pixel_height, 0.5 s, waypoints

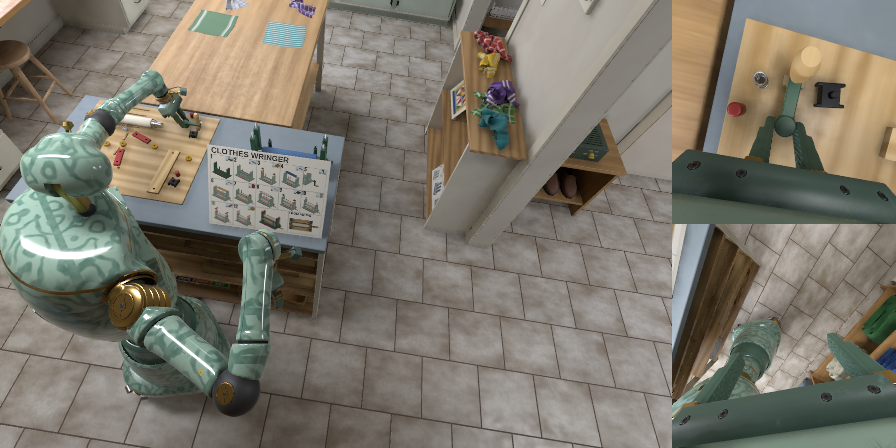R -103 947 400, 1 100 0, 60 0 -80, 110. L -558 1187 1250, 34 94 -4, -12 1 -99, 25. Base. Camera 1219, 7 84 54, 100 -9 0

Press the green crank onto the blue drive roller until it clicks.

R266286273 L177104124500500500475 B500500500
